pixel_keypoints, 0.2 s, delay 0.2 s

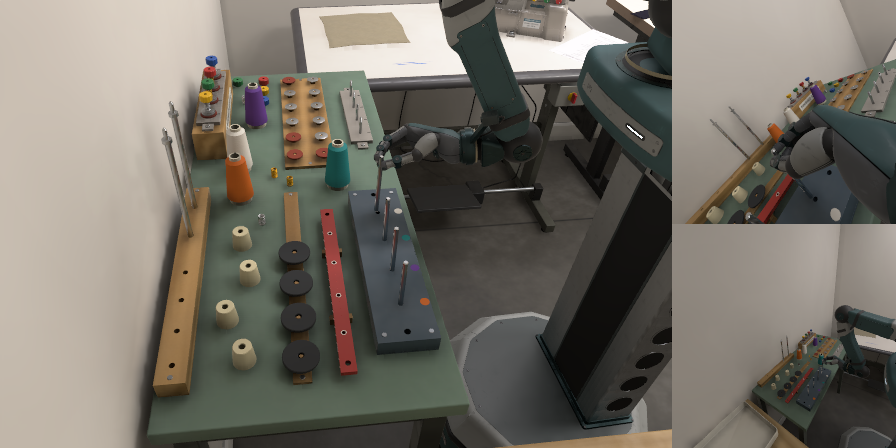R 84 -111 926, -82 52 -25, -54 -56 62, 3, tips 15 37 124, 21 56 124, 5 54 121. Base. Camera 1513, 0 -74 -67

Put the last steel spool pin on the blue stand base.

R600359503551410505545403502t500507498i500496499m500497499 B500500500
